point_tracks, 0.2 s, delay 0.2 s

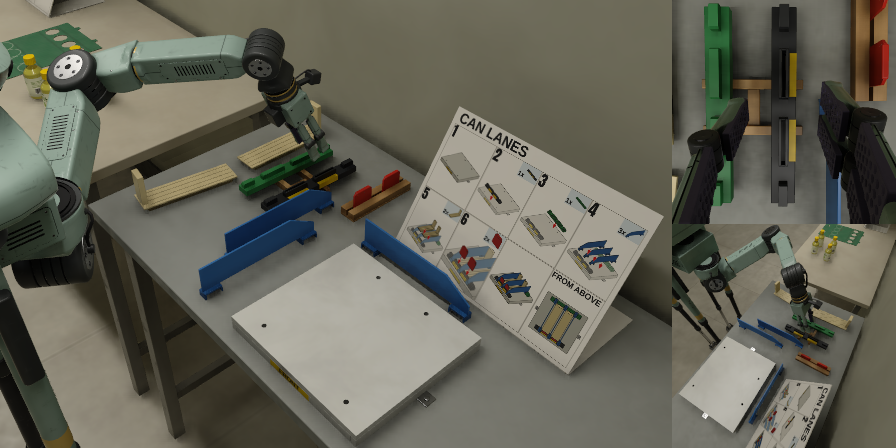R -58 -168 1483, 29 55 79, 65 49 -58, 52. Base. Camera 966, 1 -76 -64
0: (286.8, 101.2, 1.389)
1: (295.9, 133.5, 1.504)
2: (318.0, 148.6, 1.462)
base: (0.000, 0.000, 0.000)

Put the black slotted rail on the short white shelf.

0: (287.2, 111.6, 1.404)
1: (296.2, 142.8, 1.520)
2: (318.1, 157.9, 1.478)
